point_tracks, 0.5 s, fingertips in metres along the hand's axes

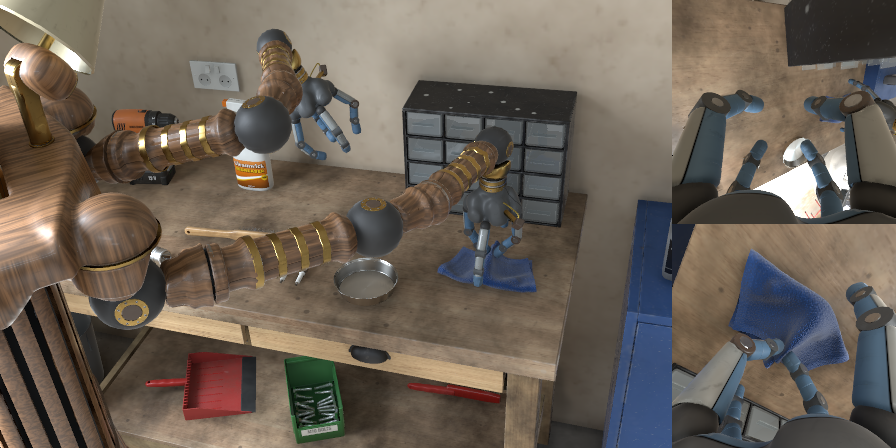R 364 61 1937, 9 81 57, -91 -16 38, 3, tips 0 -14 177, 116 0 177, -1 9 174, -116 0 177. L 5 -206 2044, 53 73 44, 80 -60 4, 84, tips 0 52 179, 52 0 179, 0 -52 179, -52 0 179. Camera 2151, -9 -81 -58
0: (491.4, 206.9, 1.868)
1: (495.4, 250.0, 1.932)
2: (485.6, 248.3, 1.941)
3 thumb: (0.000, -0.014, 0.177)
4 index: (0.116, 0.000, 0.177)
5 middle: (-0.001, 0.009, 0.174)
6 ring: (-0.116, 0.000, 0.177)
10: (310.9, 101.2, 1.991)
11: (353.9, 127.1, 2.046)
12: (320.3, 152.3, 2.041)
13 thumb: (0.000, 0.052, 0.179)
14 index: (0.052, 0.000, 0.179)
15 middle: (0.000, -0.052, 0.179)
16 ring: (-0.052, 0.000, 0.179)

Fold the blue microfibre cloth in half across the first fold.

0: (489.5, 200.8, 1.860)
1: (495.6, 244.4, 1.923)
2: (487.2, 243.3, 1.931)
3 thumb: (0.000, 0.007, 0.163)
4 index: (0.115, 0.000, 0.177)
5 middle: (0.000, -0.016, 0.156)
6 ring: (-0.116, 0.000, 0.176)
10: (311.1, 101.2, 1.991)
11: (354.0, 127.1, 2.046)
12: (320.4, 152.4, 2.042)
